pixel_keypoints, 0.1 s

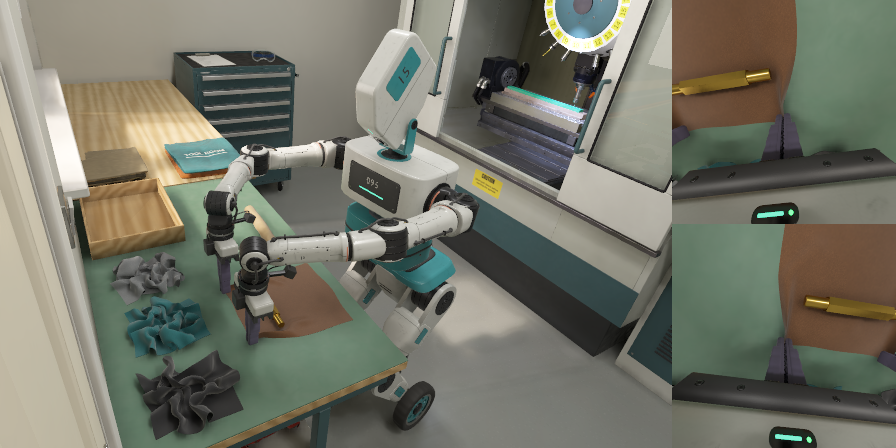R -308 176 1265, -5 88 46, 51 43 -75, 2. L -205 277 1113, -12 82 55, 49 53 -69, 2. Base. Camera 837, 8 -85 -51

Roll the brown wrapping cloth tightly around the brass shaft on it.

R386538500388591497390595502 L417614501416670503414664499 B500500500
